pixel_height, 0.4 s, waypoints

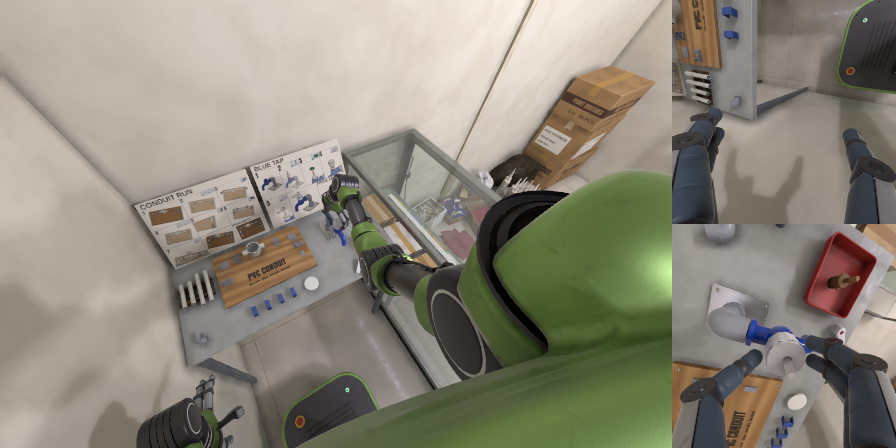R 5 845 633, 14 98 -10, 80 -17 -57, 46, tips 0 -32 145, 12 31 146, -12 31 147. L -295 789 3, -21 90 38, 43 43 -79, 126, tips 0 75 145, 12 -74 147, -12 -74 147. Camera 983, 0 80 60, 100 0 0

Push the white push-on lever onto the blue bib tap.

R339216190503496499501t500500500i500500500m500500500 L217410194
